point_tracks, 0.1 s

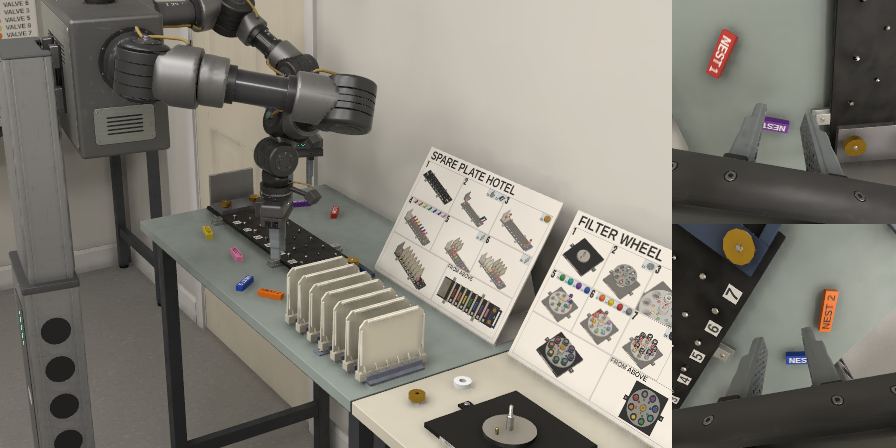R -124 55 2199, 0 93 37, -17 36 -92, 36. L -92 -105 2606, -1 93 37, -97 7 -21, 36. Base. Camera 947, 0 -93 -37
0: (275.9, 196.1, 2.155)
1: (280.0, 243.8, 2.225)
2: (274.3, 253.9, 2.173)
10: (298.6, 136.0, 2.562)
11: (288.0, 182.1, 2.600)
12: (309.7, 180.7, 2.612)
base: (0.000, 0.000, 0.000)

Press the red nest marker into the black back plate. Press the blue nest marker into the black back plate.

0: (264.6, 199.6, 2.155)
1: (262.4, 247.4, 2.224)
2: (269.8, 257.1, 2.175)
10: (314.3, 140.3, 2.559)
11: (303.6, 185.9, 2.602)
12: (325.7, 185.6, 2.604)
